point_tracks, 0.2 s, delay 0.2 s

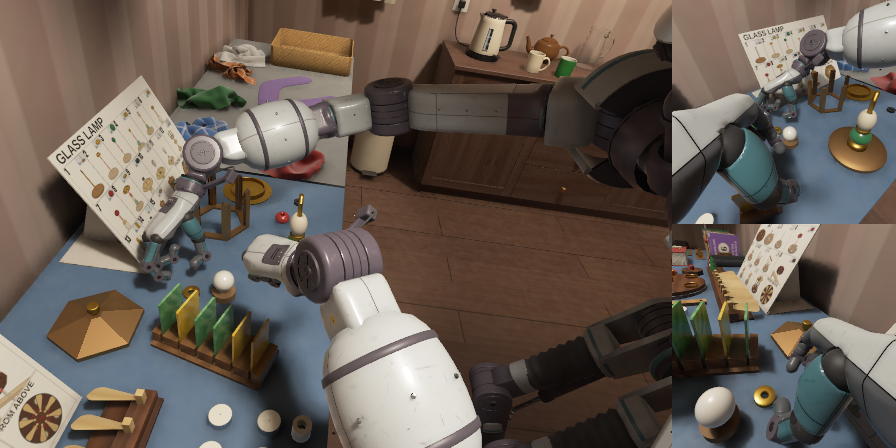R -320 104 928, 12 95 30, -69 30 -66, 25, tips 25 27 133, 25 89 135, 9 54 92. L -88 97 768, 3 48 88, 91 34 -22, 27, tips 22 -25 153, 22 -91 155, 9 -55 92. Base. Camera 1481, 14 -78 -61
0: (166.5, 218.1, 0.892)
1: (190.0, 269.1, 0.942)
2: (170.2, 277.2, 0.913)
3: (0.025, 0.027, 0.133)
4: (0.025, 0.089, 0.135)
5: (0.009, 0.054, 0.092)
10: (273.1, 250.1, 0.663)
11: (296.1, 284.9, 0.763)
12: (271.7, 274.7, 0.773)
13: (0.022, -0.025, 0.153)
14: (0.022, -0.091, 0.155)
15: (0.009, -0.055, 0.092)
base: (0.000, 0.000, 0.000)

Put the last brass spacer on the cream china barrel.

0: (172.2, 228.7, 0.894)
1: (195.4, 279.0, 0.945)
2: (175.7, 287.4, 0.916)
4: (0.025, 0.089, 0.134)
10: (272.9, 250.4, 0.663)
11: (296.0, 285.2, 0.763)
12: (271.5, 274.9, 0.773)
13: (0.022, -0.026, 0.153)
14: (0.022, -0.091, 0.154)
